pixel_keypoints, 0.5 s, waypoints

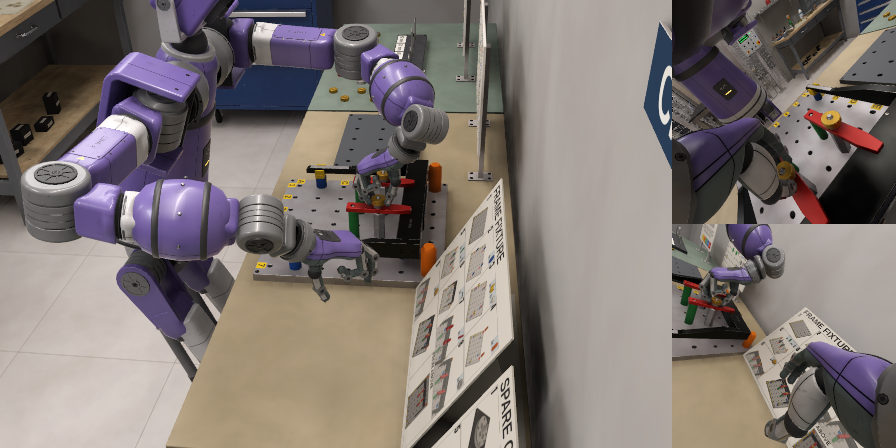R 15 98 1228, 21 77 60, 87 -43 25, 62, tips 15 8 124, 23 85 125, 6 85 126, -10 41 66. L 91 -53 1556, 5 84 55, 90 20 -39, 22, tips 15 -29 124, 24 -65 125, 6 -66 125, -10 -43 56. Base. Camera 924, -6 -83 -55

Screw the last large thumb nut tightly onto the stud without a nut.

R493504500486605500530569501t500499500i500500500m500500500r500500499 L540386499552465499531458500t500502500i500497500m500497500r500500500 B500500500
